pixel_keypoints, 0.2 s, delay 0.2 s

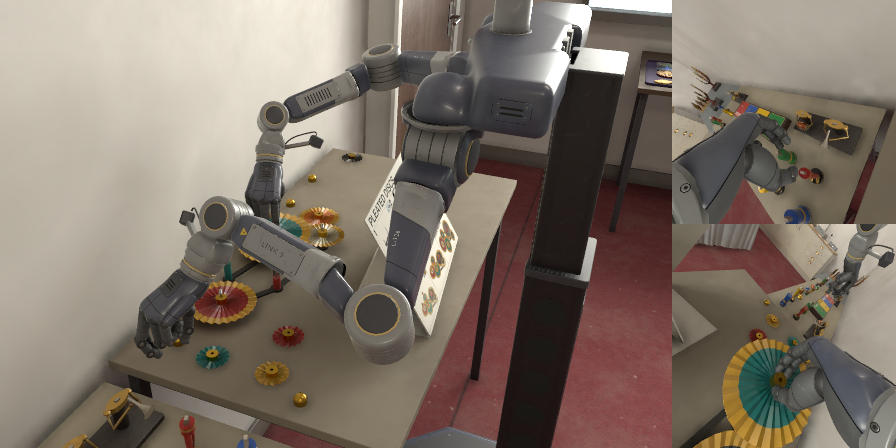R -139 3 1505, 0 86 50, -11 50 -86, 16, tips 15 30 124, 24 62 126, 6 61 125, -10 43 56, -22 42 51. L -274 196 1115, -1 86 50, 83 -28 49, 34, tips 15 -22 125, 24 -71 125, 7 -71 125, -10 -40 66, -21 -39 60. Base. Camera 1735, 0 -86 -50

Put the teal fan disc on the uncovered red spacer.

R436461519440527513437534522t501512497i498492498m500494498r500500500l501499501 L325586500348667499320683501t500500500i500500500m500500500r500500500l500500500 B500500500
